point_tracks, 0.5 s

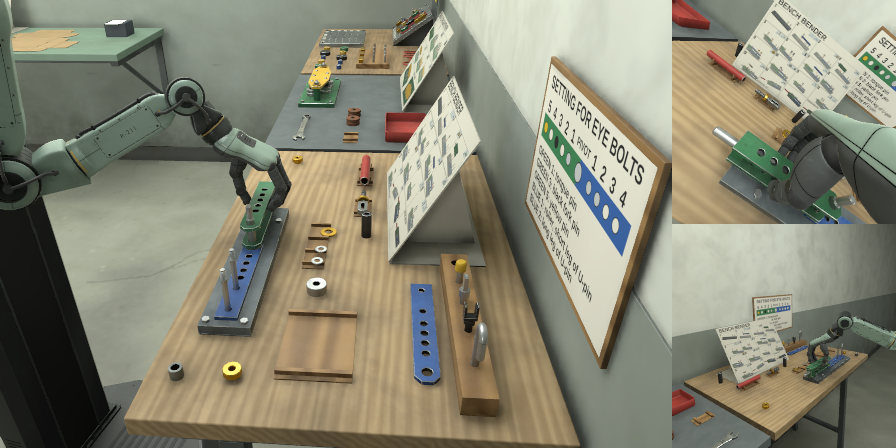R -161 -57 1180, 1 85 53, 100 1 -5, 41, tips 20 25 148, 26 85 151, 5 85 150, -16 84 145. Base. Camera 626, -1 -86 -50
0: (255.0, 144.7, 1.116)
1: (246.2, 196.1, 1.181)
2: (274.2, 196.4, 1.178)
3: (0.020, 0.025, 0.148)
4: (0.026, 0.085, 0.151)
5: (0.005, 0.085, 0.150)
6: (-0.016, 0.084, 0.145)
base: (0.000, 0.000, 0.000)

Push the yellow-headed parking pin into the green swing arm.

0: (255.0, 144.7, 1.116)
1: (243.6, 196.1, 1.181)
2: (276.8, 196.5, 1.178)
3: (0.020, 0.020, 0.148)
4: (0.027, 0.091, 0.150)
5: (0.005, 0.092, 0.150)
6: (-0.016, 0.093, 0.145)
